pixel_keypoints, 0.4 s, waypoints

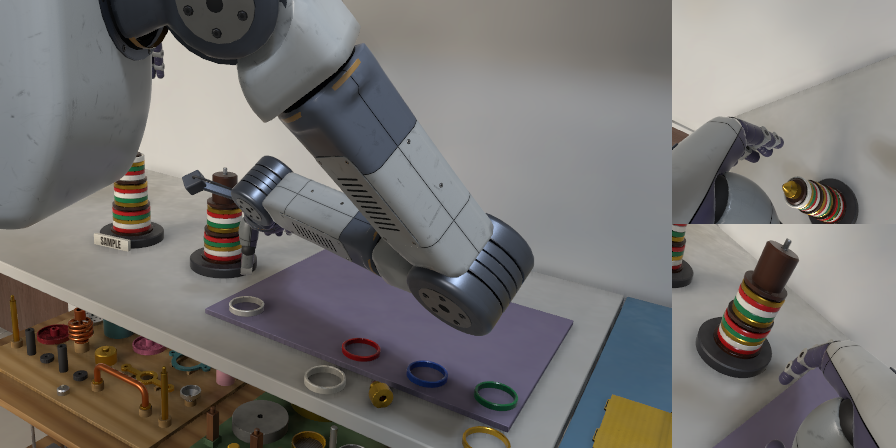R -138 56 1025, -22 81 54, 11 -53 84, 79, tips 16 16 108, 21 89 125, 4 131 118, -15 128 112, -33 114 96. L -335 -261 1101, -7 94 32, -14 31 -94, 96, tips 15 12 123, 21 -106 124, 4 -106 125, -13 -107 122, -28 -104 102. Base. Camera 468, 7 -94 -32

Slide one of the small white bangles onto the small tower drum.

R426508466406631462418575467t500500500i500500500m500500500r500500500l499502498 L306167500 B500500500
